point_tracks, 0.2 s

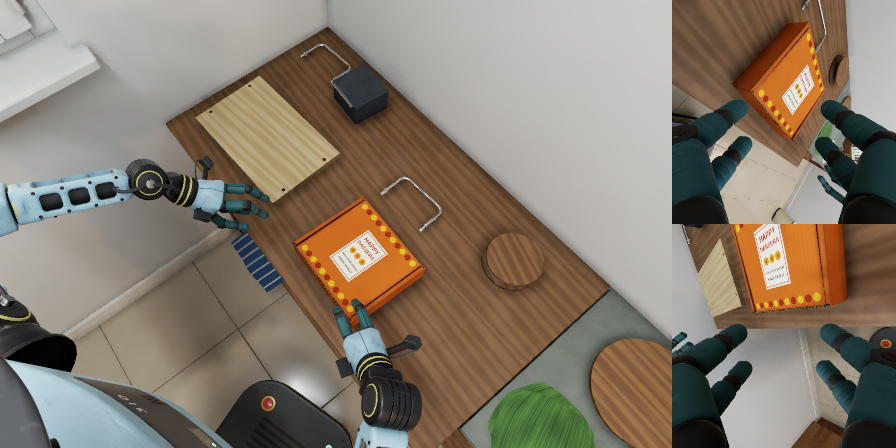R 30 189 846, -22 -30 93, 28 89 35, 59, tips 19 -38 131, 19 38 131, -19 38 131, -19 -38 131. L -176 -24 950, 77 26 58, 64 -33 -70, 60, tips 19 38 131, 19 -38 131, -19 -37 131, -19 37 131. Base. Camera 1854, -4 -41 -91
0: (369.5, 361.3, 0.735)
1: (345.4, 306.4, 0.832)
2: (356.5, 340.8, 0.860)
3: (0.019, -0.038, 0.131)
4: (0.019, 0.038, 0.131)
5: (-0.019, 0.038, 0.131)
6: (-0.019, -0.038, 0.131)
10: (197.6, 194.5, 0.880)
11: (261.5, 204.6, 0.922)
12: (242.2, 217.8, 0.978)
13: (0.019, 0.038, 0.131)
14: (0.019, -0.038, 0.131)
15: (-0.019, -0.037, 0.131)
16: (-0.019, 0.037, 0.131)
base: (0.000, 0.000, 0.000)

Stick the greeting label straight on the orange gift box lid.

done
